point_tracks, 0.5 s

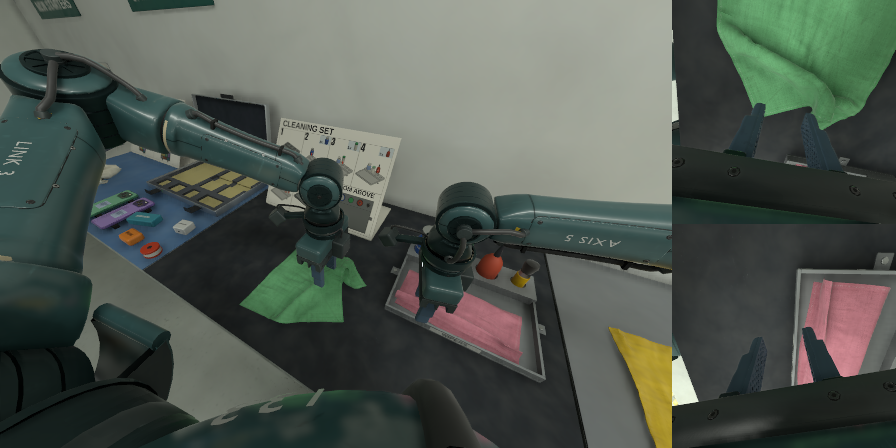R 158 146 410, 0 77 64, 26 -62 74, 40. L -22 100 467, -1 76 65, 46 -57 68, 40. Base. Camera 476, 0 -77 -64
0: (441.2, 259.4, 0.333)
1: (421.7, 318.0, 0.388)
2: (421.0, 289.1, 0.432)
10: (322.9, 227.5, 0.389)
11: (331.2, 260.9, 0.487)
12: (316.9, 281.7, 0.446)
base: (0.000, 0.000, 0.000)

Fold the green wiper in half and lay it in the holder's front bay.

0: (362.5, 246.7, 0.360)
1: (357.8, 303.5, 0.415)
2: (357.5, 276.8, 0.460)
10: (256.2, 227.9, 0.394)
11: (276.5, 260.9, 0.492)
12: (258.9, 282.0, 0.449)
